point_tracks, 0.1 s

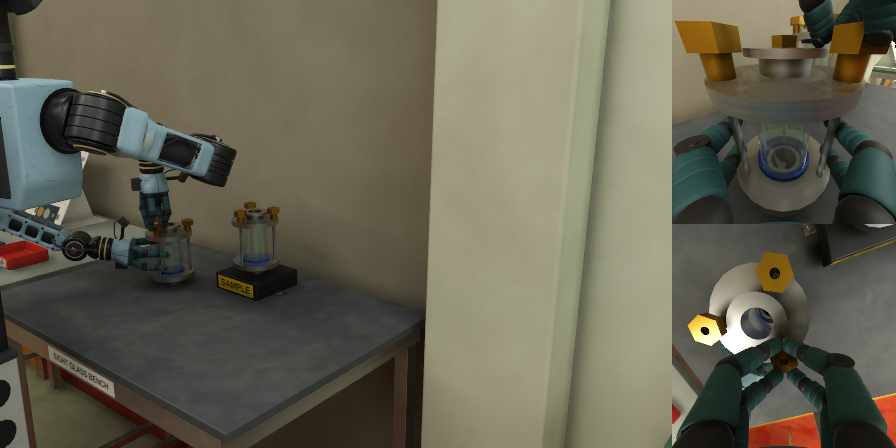R -459 -1 1669, 1 97 26, 54 22 -82, 0, tips 19 -9 131, 19 7 129, -19 11 131, -19 -8 130. L -455 82 1736, 98 12 18, 15 26 -95, 84, tips 19 49 131, 19 -51 132, -19 -51 132, -19 49 132. Base. Camera 617, 0 -96 -27
0: (151.5, 176.2, 1.637)
1: (154.1, 221.6, 1.677)
2: (156.5, 223.3, 1.661)
3: (0.019, -0.009, 0.131)
4: (0.019, 0.007, 0.129)
5: (-0.019, 0.011, 0.131)
6: (-0.019, -0.008, 0.130)
10: (116.8, 249.1, 1.714)
11: (161.6, 260.3, 1.686)
12: (165.7, 248.2, 1.786)
13: (0.019, 0.049, 0.131)
14: (0.019, -0.051, 0.132)
15: (-0.019, -0.051, 0.132)
16: (-0.019, 0.049, 0.132)
base: (0.000, 0.000, 0.000)

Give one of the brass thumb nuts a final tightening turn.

0: (151.2, 175.3, 1.636)
1: (153.0, 220.3, 1.681)
2: (157.1, 223.0, 1.654)
3: (0.019, -0.018, 0.131)
4: (0.019, 0.016, 0.129)
5: (-0.019, 0.019, 0.131)
6: (-0.019, -0.017, 0.130)
10: (116.9, 249.0, 1.713)
11: (162.0, 259.3, 1.693)
12: (165.4, 248.9, 1.778)
13: (0.019, 0.030, 0.132)
14: (0.018, -0.020, 0.131)
15: (-0.020, -0.022, 0.131)
16: (-0.019, 0.024, 0.131)
